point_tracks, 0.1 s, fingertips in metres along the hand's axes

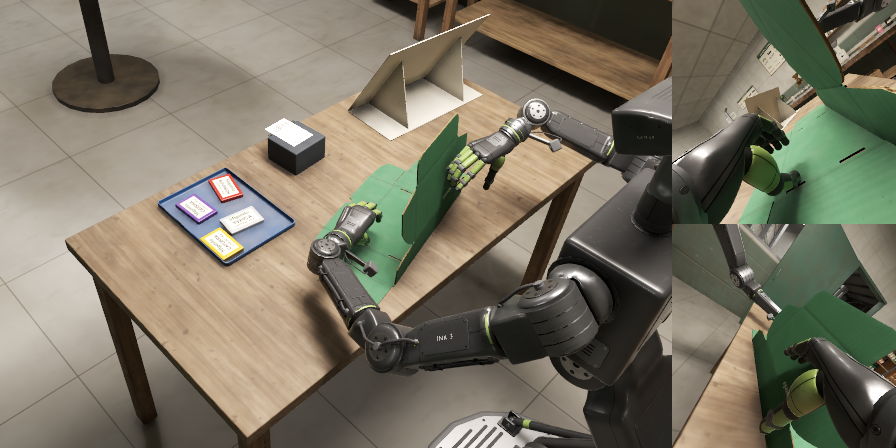R 330 -93 1550, -39 80 45, -73 3 -68, 96, tips 15 -12 123, 21 106 124, 4 106 125, -13 107 121, -28 105 102. L 86 11 1571, 29 15 95, -41 91 -2, 42, tips 16 -18 124, 21 -74 125, 4 -75 125, -12 -75 122, -27 -77 110. Base. Camera 1921, 5 -72 -69
0: (496.7, 141.4, 1.496)
1: (485.7, 184.6, 1.590)
2: (457.3, 184.0, 1.511)
3 thumb: (0.015, -0.012, 0.123)
4 index: (0.021, 0.106, 0.124)
5 middle: (0.004, 0.106, 0.125)
6 ring: (-0.013, 0.107, 0.121)
7 little: (-0.028, 0.105, 0.102)
10: (357.5, 220.2, 1.458)
11: (364.9, 239.2, 1.571)
12: (375.3, 216.2, 1.572)
13 thumb: (0.016, -0.018, 0.124)
14 index: (0.021, -0.074, 0.125)
15 middle: (0.004, -0.075, 0.125)
16 ring: (-0.012, -0.075, 0.122)
17 little: (-0.027, -0.077, 0.110)
base: (0.000, 0.000, 0.000)

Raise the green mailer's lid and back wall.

0: (493.8, 140.6, 1.500)
1: (483.4, 183.7, 1.594)
2: (454.8, 183.4, 1.516)
7 little: (-0.030, 0.106, 0.101)
10: (352.0, 221.5, 1.440)
11: (358.7, 243.0, 1.553)
12: (371.1, 215.2, 1.555)
13 thumb: (0.015, -0.006, 0.124)
15 middle: (0.004, -0.074, 0.125)
